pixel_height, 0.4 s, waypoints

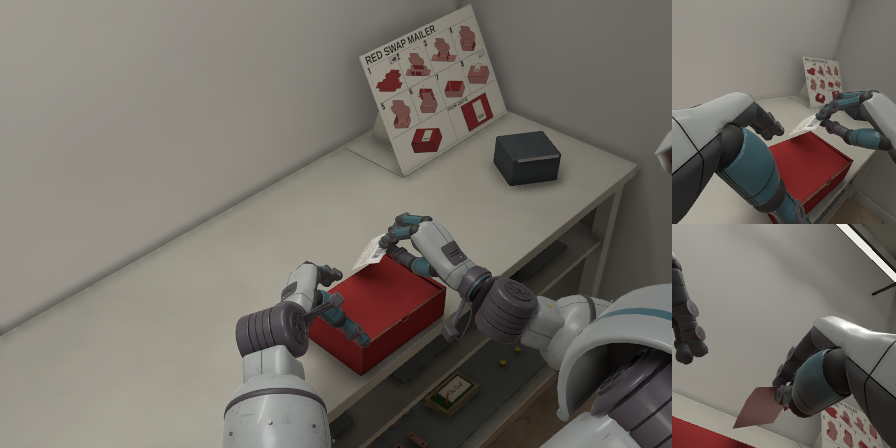R 101 978 1235, -60 47 65, -27 -88 38, 0, tips 21 51 152, 31 65 154, 6 64 153. L 14 995 1092, 60 70 38, 37 19 -91, 119, tips 21 13 152, 30 -125 155, 6 -130 154. Base. Camera 1154, 0 60 80, 100 0 0

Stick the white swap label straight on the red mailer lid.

R386248177499497501500t503509497i499491496m500499499 L344305160500500500499t500500500i500496499m500500500 B500500500
